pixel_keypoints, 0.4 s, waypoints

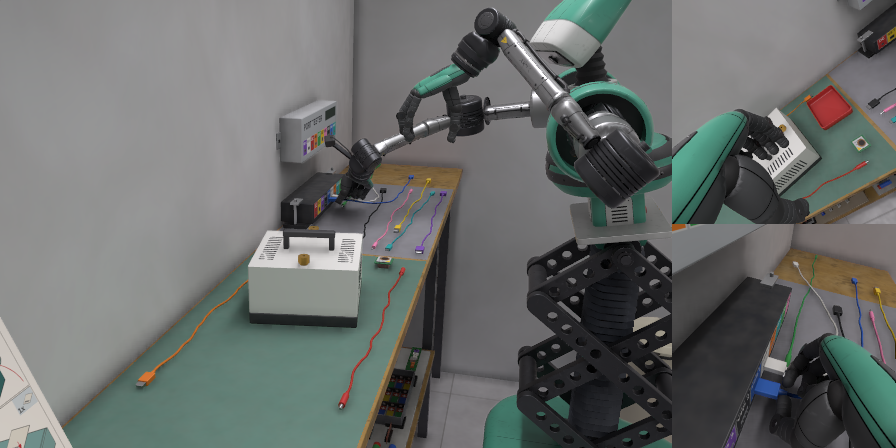R 10 -59 1870, -43 78 44, 31 -33 89, 2, tips 16 34 105, 18 59 107, 6 44 68, -10 40 61, -22 40 55. L 178 -168 1296, -1 95 30, 97 9 -24, 61, tips 15 -9 125, 21 -85 126, 4 -85 125, -12 -86 122, -27 -87 110. Base. Camera 538, 1 -95 -30

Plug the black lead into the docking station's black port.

R525402497503459493507454498t501494501i499507501m500500506r500501503l500500502 L597268500616367500570363501t500500500i500501500m500500500r500500500l500500500 B500500500
